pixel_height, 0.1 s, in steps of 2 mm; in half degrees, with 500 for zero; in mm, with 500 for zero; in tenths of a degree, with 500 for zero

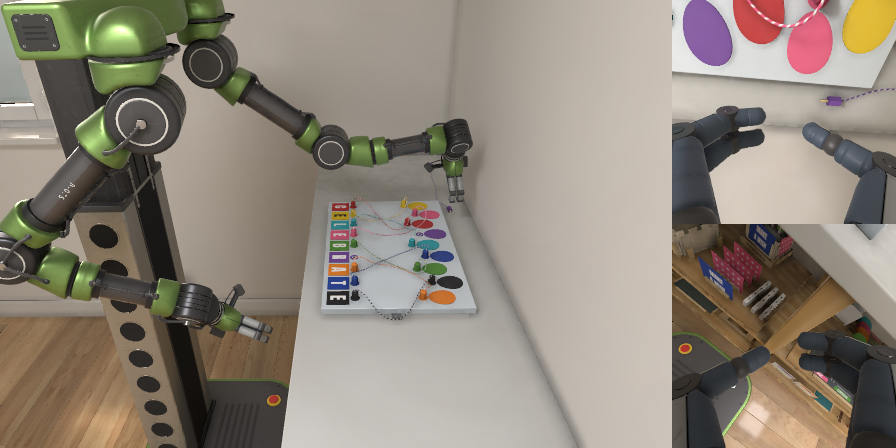R -196 828 908, 75 64 18, 56 -45 -70, 25, tips 0 -21 130, 12 21 131, -12 21 130. L 343 678 1334, 11 99 0, 3 0 100, 34, tips 0 26 130, 12 -25 131, -12 -25 131. Base. Camera 1629, -1 50 87, 100 3 0

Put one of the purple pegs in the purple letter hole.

R264333400500500500501t500499500i500500500m500500500 L452197476500500500501t500500500i500500500m500500500 B505536500
